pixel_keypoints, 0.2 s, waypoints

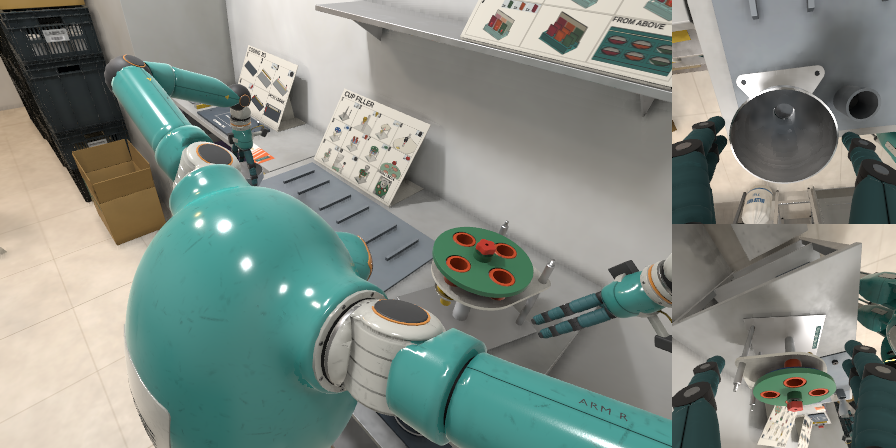R 410 153 637, -20 46 87, -93 19 -32, 126, tips 0 -75 146, 12 74 147, -12 74 147. L -288 -172 1195, -5 79 61, 51 55 -66, 126, tips 0 74 145, 12 -72 147, -12 -72 147. Base. Camera 748, 4 -78 -62

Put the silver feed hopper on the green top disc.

R801600501768615500706649501t500500500i500499500m500500500 L406367500417432506403406494t500487500i500512500m500512500 B500499500
